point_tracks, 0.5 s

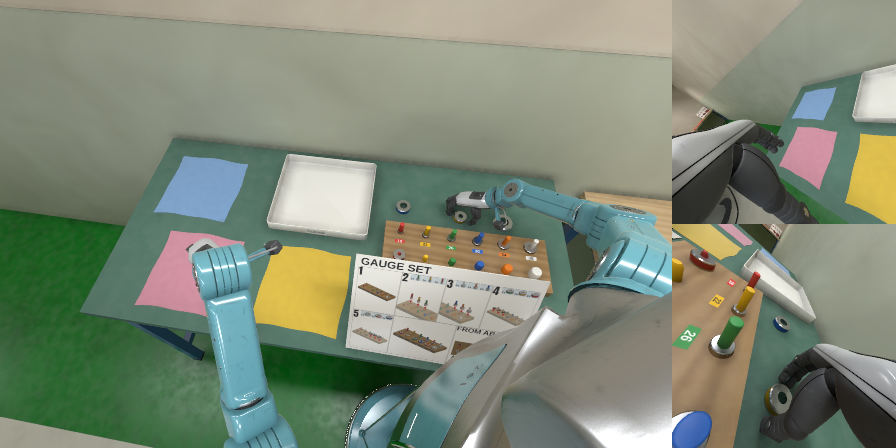R 399 -22 1149, 2 52 85, -80 -51 33, 53, tips 15 13 124, 21 81 126, 4 81 125. L -220 97 698, 2 52 86, 75 56 -36, 96, tips 15 12 123, 21 -106 124, 4 -106 125. Base. Camera 1834, -2 -52 -86
0: (470.9, 194.0, 1.047)
1: (469.9, 221.8, 1.137)
2: (449.1, 210.3, 1.161)
3: (0.015, 0.013, 0.124)
4: (0.021, 0.081, 0.126)
5: (0.004, 0.081, 0.125)
10: (201.3, 244.0, 0.595)
11: (241.6, 291.5, 0.677)
12: (203.7, 255.2, 0.718)
13: (0.015, 0.012, 0.123)
14: (0.021, -0.106, 0.124)
15: (0.004, -0.106, 0.125)
base: (0.000, 0.000, 0.000)

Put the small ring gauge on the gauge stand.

0: (471.2, 194.8, 1.049)
1: (468.5, 221.6, 1.141)
2: (451.0, 211.9, 1.161)
3: (0.016, 0.023, 0.123)
4: (0.021, 0.075, 0.125)
5: (0.004, 0.078, 0.124)
10: (201.3, 244.1, 0.595)
11: (241.6, 291.5, 0.677)
12: (203.7, 255.2, 0.718)
